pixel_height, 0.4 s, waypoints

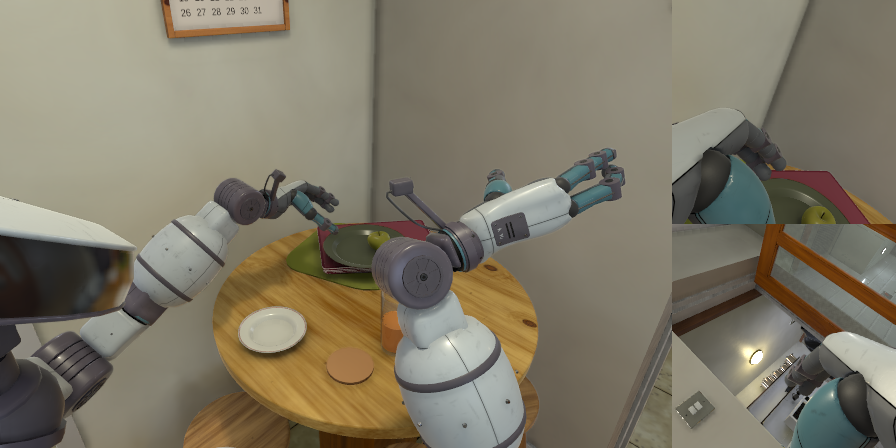R 291 219 572, 56 -11 82, 76 -34 -56, 119, tips 21 -14 152, 30 130 154, 6 130 155. L -21 477 969, 81 58 8, 2 10 -99, 95, tips 22 -1 154, 30 -116 155, 6 -115 154. Camera 648, -1 46 89, 100 2 0

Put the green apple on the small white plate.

R547170429500500500500 L357216141504498512501t500500500i500499500m500500500
